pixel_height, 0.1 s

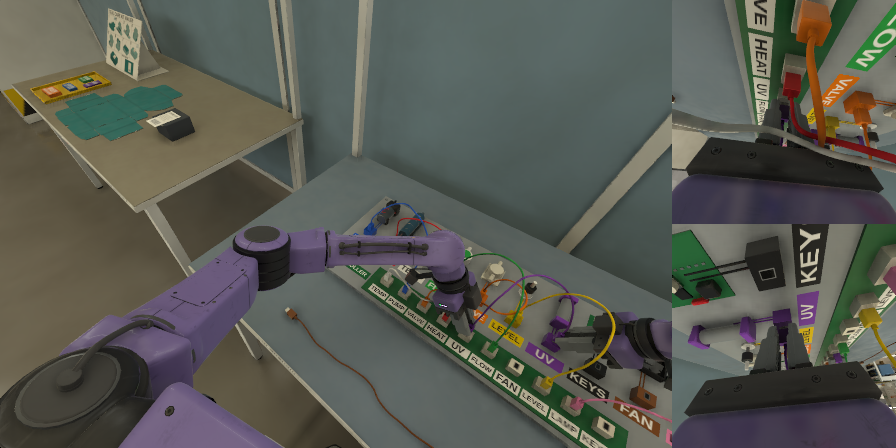R 493 636 256, -38 86 34, -65 1 -76, 15. L 287 636 288, 39 86 -32, 65 -1 76, 15. Base. Camera 694, 0 73 68, 100 0 0

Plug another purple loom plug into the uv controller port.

R564340051499500500485 L464326051500500501485 B500500500
